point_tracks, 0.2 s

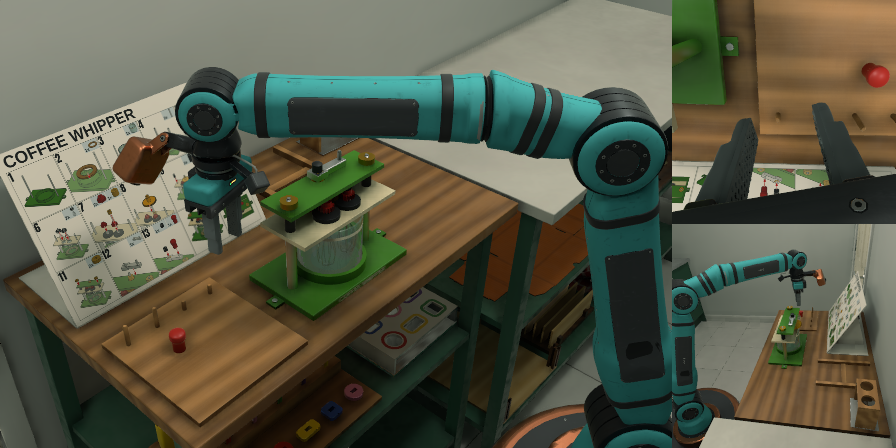R -171 19 1154, 0 82 58, -47 51 -72, 42. Base. Camera 847, 0 -82 -58
0: (216.9, 168.8, 1.084)
1: (235.3, 225.3, 1.176)
2: (212.3, 246.3, 1.132)
base: (0.000, 0.000, 0.000)

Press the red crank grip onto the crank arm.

0: (188.6, 210.9, 1.073)
1: (208.9, 264.9, 1.165)
2: (184.6, 287.5, 1.120)
